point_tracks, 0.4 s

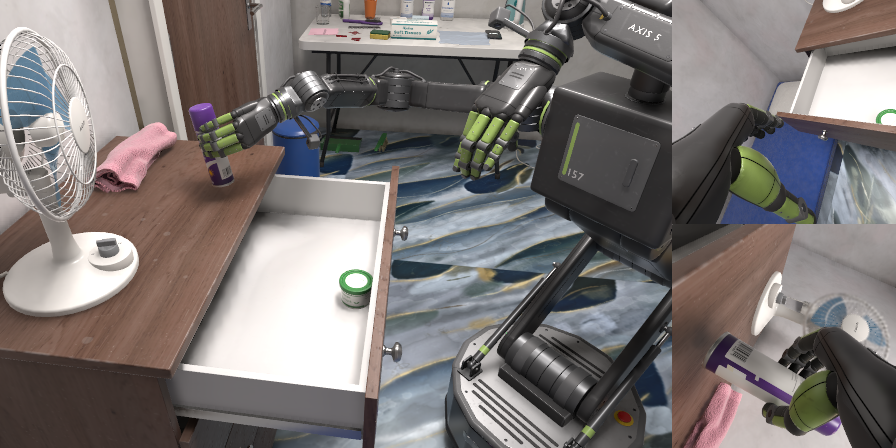R -247 -162 1023, -93 20 31, -16 56 -81, 42, tips 17 18 124, 21 75 125, 4 75 125, -12 74 121, -28 73 110. L 229 -105 765, 0 82 57, 80 -34 49, 96, tips 15 12 123, 21 -106 124, 4 -106 125, -13 -107 122, -28 -104 102. Camera 1445, 0 -82 -57
0: (265.1, 127.4, 0.985)
1: (217.7, 136.1, 1.048)
2: (206.9, 149.4, 0.998)
3: (0.017, 0.018, 0.124)
4: (0.021, 0.075, 0.125)
5: (0.004, 0.075, 0.125)
6: (-0.012, 0.074, 0.121)
7: (-0.028, 0.073, 0.110)
10: (501.7, 75.2, 0.697)
11: (511.4, 143.4, 0.794)
12: (460.9, 164.8, 0.737)
13: (0.015, 0.012, 0.123)
14: (0.021, -0.106, 0.124)
15: (0.004, -0.106, 0.125)
16: (-0.013, -0.107, 0.122)
17: (-0.028, -0.104, 0.102)

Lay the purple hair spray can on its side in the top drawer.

0: (291.0, 109.6, 0.979)
1: (250.1, 135.5, 1.052)
2: (243.2, 145.6, 1.013)
3: (0.016, 0.044, 0.117)
4: (0.021, 0.060, 0.122)
5: (0.004, 0.068, 0.123)
6: (-0.013, 0.072, 0.121)
7: (-0.028, 0.072, 0.109)
10: (501.7, 75.3, 0.697)
11: (511.3, 143.5, 0.794)
12: (460.8, 164.8, 0.737)
